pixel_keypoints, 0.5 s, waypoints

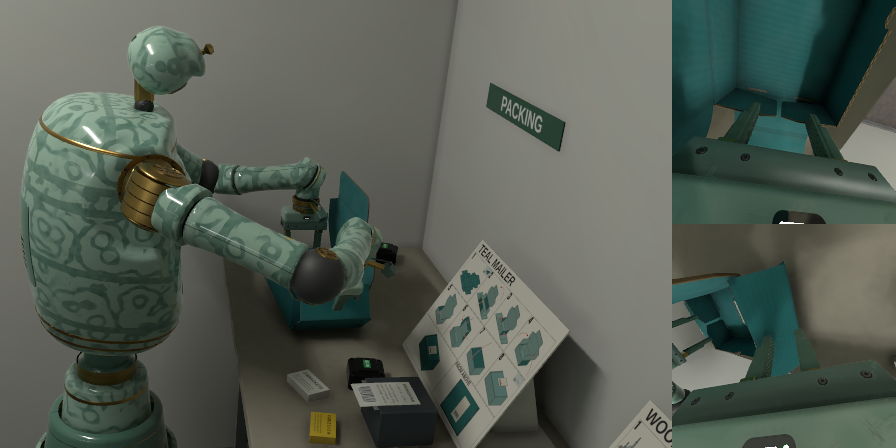R 1 163 1764, -21 63 75, 17 78 -60, 30. L -90 76 2060, -11 94 34, -96 -1 -28, 65. Base. Camera 869, 10 -93 -34

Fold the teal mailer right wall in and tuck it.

R511555510496586511499618509 L468480501447546501481546502 B500500500
